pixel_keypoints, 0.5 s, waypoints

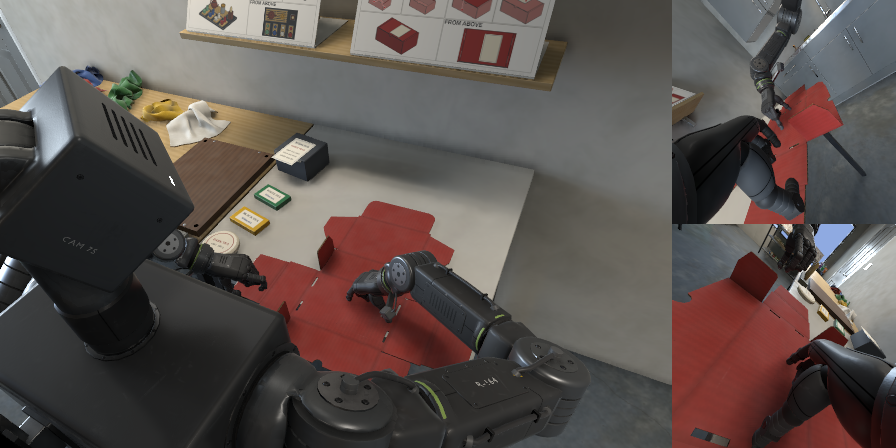R 68 181 978, 7 71 70, -80 -38 47, 62, tips 12 -12 103, 13 88 104, 5 37 62, -8 34 56, -18 33 50. L -181 149 975, 39 68 62, -92 23 33, 28, tips 13 -11 91, 13 -68 91, 5 -36 62, -8 -34 56, -18 -33 50. Base. Camera 817, -8 -72 -69

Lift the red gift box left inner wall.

R530576510543641511519619504t509515504i500487503m501500501r500500499l500500500 L379559577401609573421595578t500501500i500500500m499500500r500501501l501500500 B500500500
